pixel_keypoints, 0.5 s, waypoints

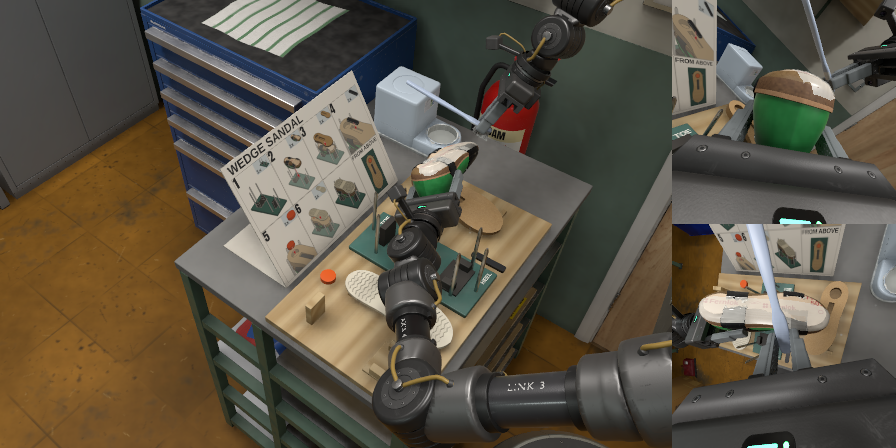R 289 -196 1226, -49 63 60, 26 -56 79, 17. L 199 -84 1223, 31 -66 68, 84 -14 -52, 73. Base. Camera 1096, 0 -67 -74

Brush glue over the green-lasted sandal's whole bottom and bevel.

R678289578643365550642362541 L587495500621428501581440497 B500500500
